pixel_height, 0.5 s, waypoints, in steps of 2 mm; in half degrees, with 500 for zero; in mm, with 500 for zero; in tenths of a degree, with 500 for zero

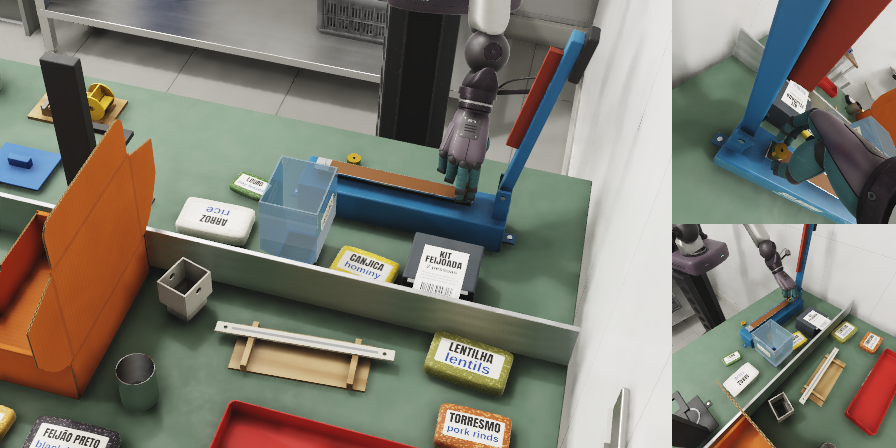R 271 1131 1219, 0 100 -2, -28 -2 -96, 30, tips 15 24 124, 24 69 125, 7 69 126, -10 41 66, -21 40 59. Base. Camera 2055, 3 71 70, 100 -4 0

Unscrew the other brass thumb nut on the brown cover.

R466186462501518500500t500500500i500499500m500499500r500500500l500500499 B500500500
